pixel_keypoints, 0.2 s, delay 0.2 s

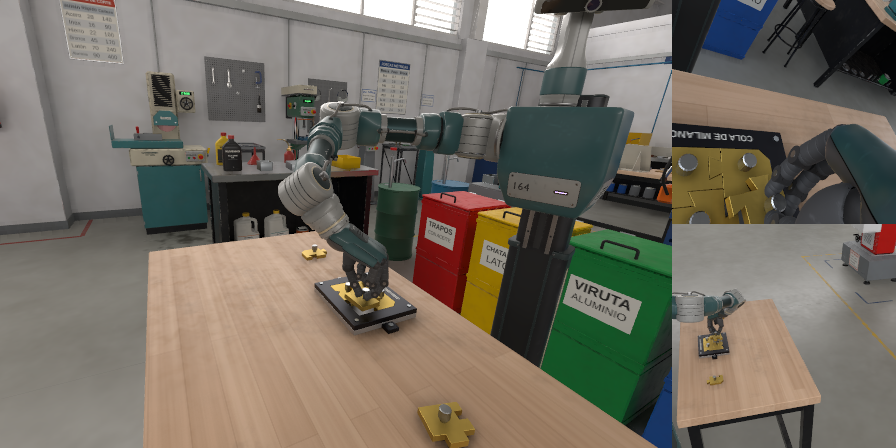R 53 126 624, -1 95 33, 99 5 -12, 4, tips 15 38 124, 25 60 125, 6 53 125, -10 43 56, -22 42 51. Base. Camera 362, 4 -95 -31

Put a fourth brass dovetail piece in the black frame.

R526510502521598502530600499t505512496i497487495m500500500r500500500l501500501
